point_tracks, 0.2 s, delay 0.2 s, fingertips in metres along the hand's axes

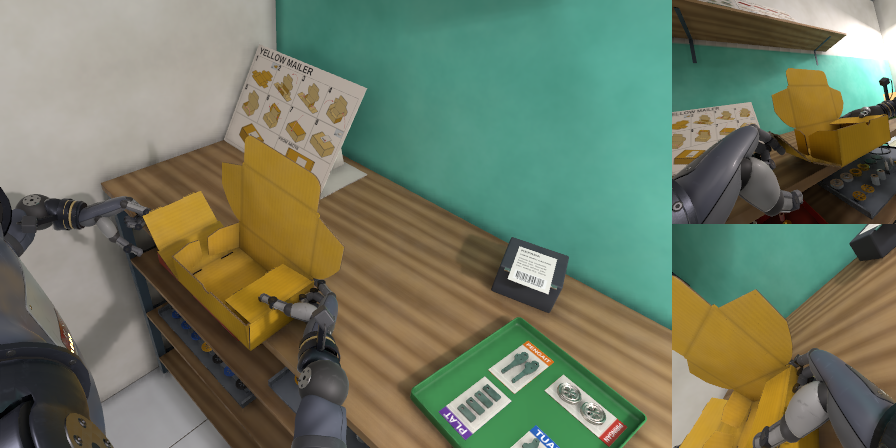R -83 119 841, -71 -37 60, 70 -30 65, 68, tips 22 -12 123, 15 99 125, 6 44 75, -10 41 67, -22 39 59. L -392 28 954, 72 64 25, -67 73 7, 37, tips 15 -11 125, 15 -83 125, 6 -44 75, -10 -40 66, -22 -39 60. Base. Camera 1501, 6 -79 -61
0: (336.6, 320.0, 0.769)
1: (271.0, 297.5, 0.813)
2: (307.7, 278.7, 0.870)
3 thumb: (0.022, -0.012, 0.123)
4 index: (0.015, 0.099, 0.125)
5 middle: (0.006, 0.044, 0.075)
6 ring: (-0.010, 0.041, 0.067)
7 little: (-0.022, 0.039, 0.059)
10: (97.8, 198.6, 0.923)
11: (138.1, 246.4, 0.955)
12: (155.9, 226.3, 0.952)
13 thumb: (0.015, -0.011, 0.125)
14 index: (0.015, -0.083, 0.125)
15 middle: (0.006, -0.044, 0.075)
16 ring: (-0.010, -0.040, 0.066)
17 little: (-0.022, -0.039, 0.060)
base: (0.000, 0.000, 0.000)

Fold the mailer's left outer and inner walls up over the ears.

0: (335.0, 322.2, 0.774)
1: (273.2, 298.7, 0.823)
2: (303.4, 282.5, 0.870)
3 thumb: (0.005, -0.006, 0.123)
4 index: (0.016, 0.094, 0.126)
6 ring: (-0.010, 0.041, 0.066)
7 little: (-0.021, 0.039, 0.059)
10: (113.9, 194.9, 0.910)
11: (156.7, 241.2, 0.951)
12: (171.7, 223.4, 0.930)
13 thumb: (0.015, -0.011, 0.124)
17 little: (-0.021, -0.039, 0.059)
